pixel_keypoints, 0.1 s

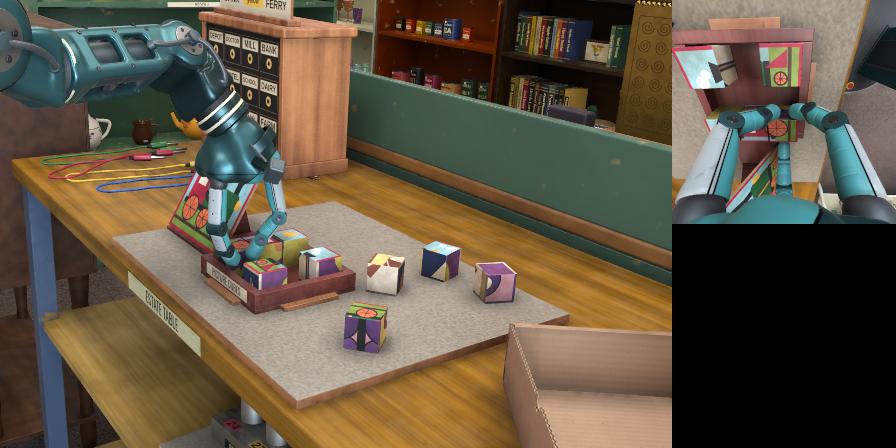R -117 30 973, -1 94 33, -100 1 -6, 38, tips 0 -14 153, 14 8 153, -46 26 153. Base. Camera 406, 4 -94 -33

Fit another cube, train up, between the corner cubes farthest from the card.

R408370493434513491390515492t500500500i499500500m500500500 B500500500
